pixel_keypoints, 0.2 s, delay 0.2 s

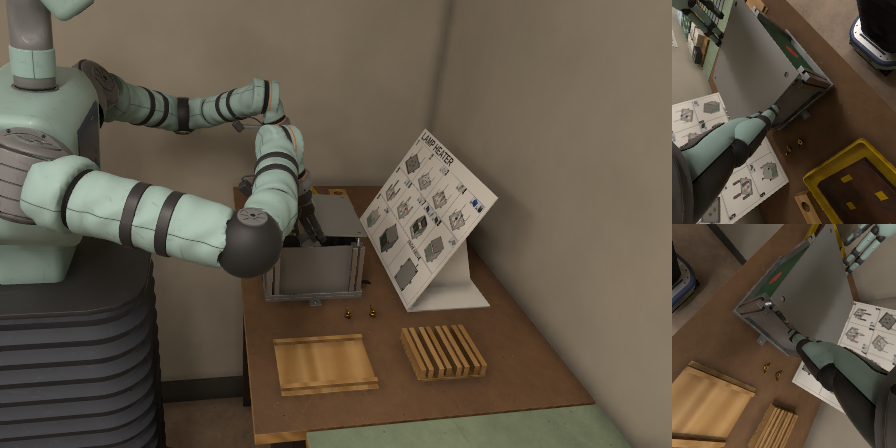R -47 44 1071, 25 97 -8, 20 3 98, 25, tips 46 87 63, 22 120 82, 5 129 86. L -117 -124 1387, 2 44 90, -51 -77 39, 23, tips 46 -87 62, 23 -119 82, 4 -128 87. Base. Camera 708, 8 -89 -46

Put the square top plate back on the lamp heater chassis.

R457447504469539503476538508t500500500i501507489m500505490 L445386500446417500456439497t500500500i501494493m502492489 B500500500
